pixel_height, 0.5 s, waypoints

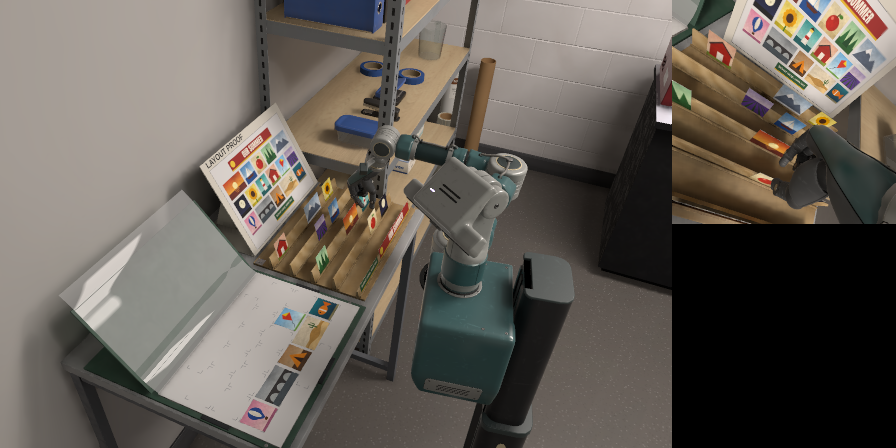R 116 989 1349, 28 95 -13, -81 31 50, 8, tips 15 30 124, 15 64 125, 6 43 74, -10 40 66, -21 39 60. Base. Camera 1084, 2 62 78, 100 -3 0

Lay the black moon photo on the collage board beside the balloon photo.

R380192073505500512499t500499500i500499500m500500500r500500500l500500499 B500500500
